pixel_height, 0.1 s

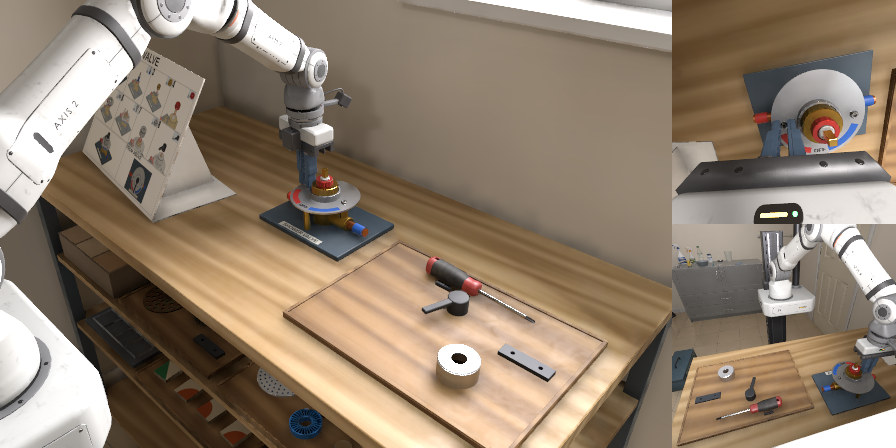R -61 556 1083, 0 100 1, 65 1 -76, 9. Base. Camera 639, 0 52 85, 100 1 0

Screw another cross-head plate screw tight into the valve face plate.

R307179080500500500491 B500500500
